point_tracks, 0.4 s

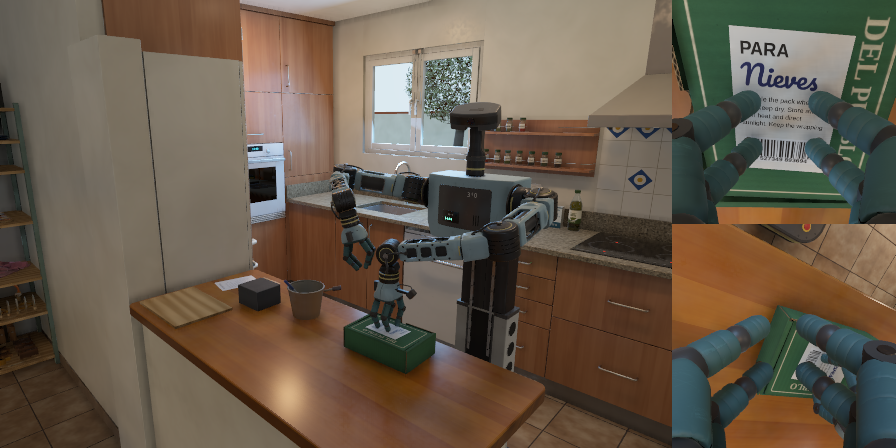R 88 133 1498, 28 95 12, 90 -22 -39, 16, tips 18 -16 131, 19 16 131, -19 16 131, -19 -16 131. L 154 296 1354, 0 97 23, -66 17 -73, 30, tips 18 23 131, 19 -23 131, -19 -23 131, -19 23 131. Base. Camera 1627, -1 -97 -23
0: (351.4, 228.7, 1.483)
1: (356.5, 264.1, 1.505)
2: (366.5, 262.1, 1.491)
3: (0.018, -0.016, 0.131)
4: (0.019, 0.016, 0.131)
5: (-0.019, 0.016, 0.131)
6: (-0.019, -0.016, 0.131)
10: (387.7, 284.0, 1.327)
11: (381.7, 324.6, 1.336)
12: (391.3, 319.2, 1.372)
13: (0.018, 0.023, 0.131)
14: (0.019, -0.023, 0.131)
15: (-0.019, -0.023, 0.131)
16: (-0.019, 0.023, 0.131)
base: (0.000, 0.000, 0.000)

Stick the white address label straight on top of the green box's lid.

0: (351.5, 228.7, 1.483)
1: (356.6, 264.1, 1.505)
2: (366.6, 262.1, 1.491)
10: (389.1, 287.6, 1.326)
11: (383.1, 328.2, 1.335)
12: (392.8, 322.6, 1.371)
13: (0.019, 0.023, 0.131)
15: (-0.019, -0.024, 0.131)
16: (-0.019, 0.024, 0.131)
